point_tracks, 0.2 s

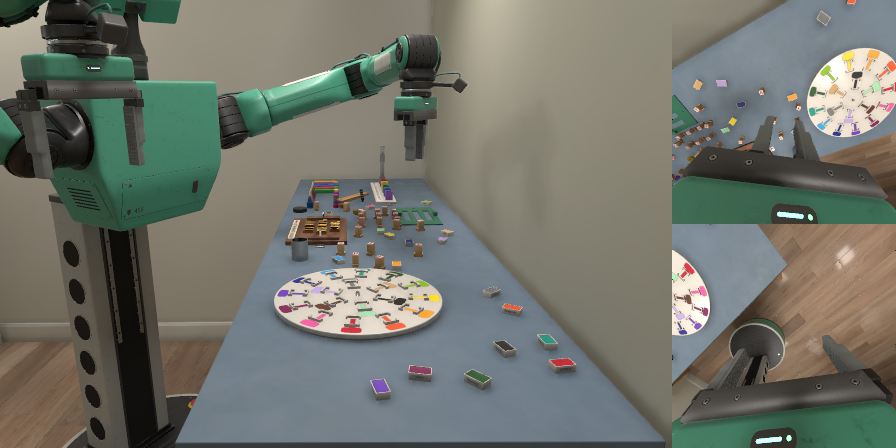R -292 -76 607, 1 97 26, -53 22 -82, 110. L 170 -151 1088, 1 97 25, -58 21 -79, 30. Base. Camera 387, -1 -97 -25
0: (78.4, 55.7, 0.577)
1: (138.3, 154.3, 0.661)
2: (38.1, 167.5, 0.554)
10: (415.4, 96.0, 1.058)
11: (408.3, 154.4, 1.069)
12: (418.9, 152.0, 1.108)
base: (0.000, 0.000, 0.000)

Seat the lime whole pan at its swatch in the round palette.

0: (78.7, 55.6, 0.577)
1: (138.4, 154.2, 0.661)
2: (38.3, 167.2, 0.555)
10: (417.1, 103.0, 1.117)
11: (410.1, 158.3, 1.128)
12: (420.2, 155.9, 1.167)
